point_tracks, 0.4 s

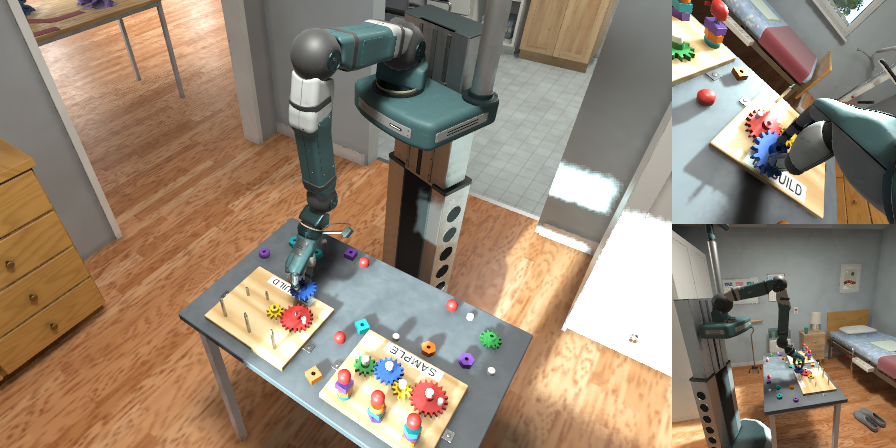R -87 157 1220, 2 74 67, -61 54 -58, 8, tips 15 29 124, 16 60 125, 7 44 64. Base. Camera 1020, -2 -74 -67
0: (298.0, 251.0, 1.140)
1: (305.0, 280.1, 1.229)
2: (297.8, 286.8, 1.212)
3: (0.015, 0.029, 0.124)
4: (0.016, 0.060, 0.125)
5: (0.007, 0.044, 0.064)
base: (0.000, 0.000, 0.000)

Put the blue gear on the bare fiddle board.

0: (261.2, 247.8, 1.141)
1: (269.8, 278.5, 1.226)
2: (263.7, 282.6, 1.216)
3: (0.016, 0.041, 0.121)
4: (0.018, 0.048, 0.121)
5: (0.007, 0.044, 0.063)
